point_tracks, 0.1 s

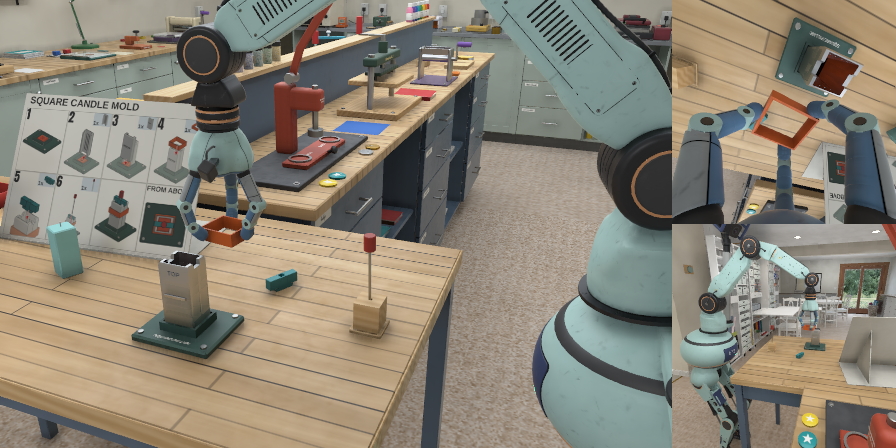R -162 3 896, 1 92 40, -86 -20 47, 57, tips 0 -35 146, 33 19 146, -31 18 146. Base. Camera 507, 0 -92 -39
0: (219.6, 146.7, 0.849)
1: (246.5, 230.1, 0.878)
2: (206.7, 219.8, 0.915)
3: (0.000, -0.035, 0.146)
4: (0.033, 0.019, 0.146)
5: (-0.031, 0.018, 0.146)
base: (0.000, 0.000, 0.000)

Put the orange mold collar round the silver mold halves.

0: (182.9, 144.5, 0.811)
1: (209.3, 229.8, 0.847)
2: (173.3, 222.7, 0.870)
3: (0.000, -0.028, 0.144)
4: (0.020, 0.014, 0.143)
5: (-0.019, 0.013, 0.143)
